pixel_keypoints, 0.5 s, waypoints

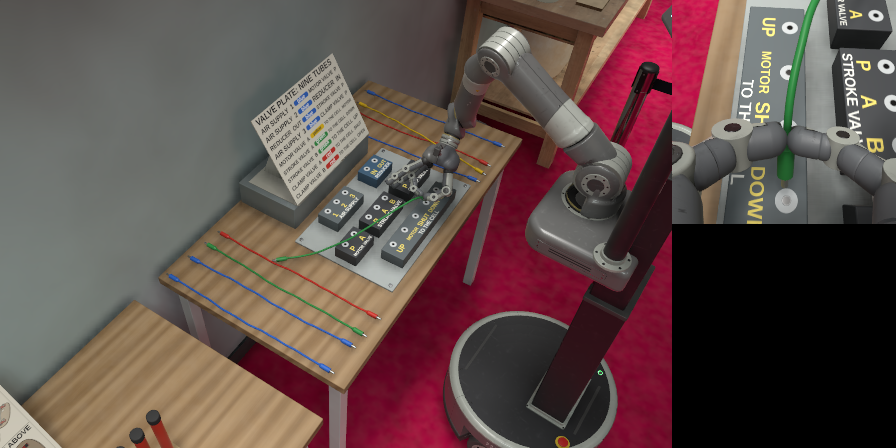R 268 -81 1955, -42 90 6, -83 -41 37, 0, tips 0 -10 160, 30 112 167, 0 12 160, -30 111 167. Base. Camera 2344, 0 -67 -74

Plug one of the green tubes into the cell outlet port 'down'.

R603413517589465514584461514t500505496i500501499m500494497r500501499 B500500500
